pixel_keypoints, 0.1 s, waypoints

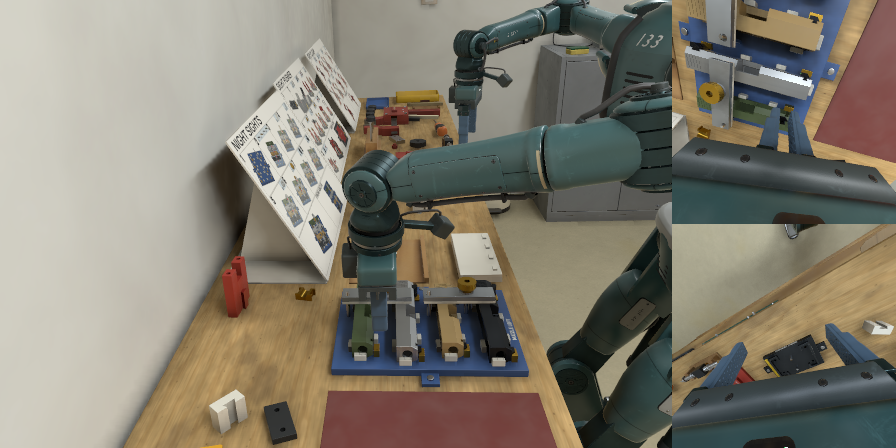R 317 -217 1397, 6 91 41, -35 40 -84, 110. L 60 127 794, 7 85 52, -7 52 -85, 13. Base. Camera 510, -6 -91 -41

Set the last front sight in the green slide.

R631290500 L537549504540665507540643502 B500500500
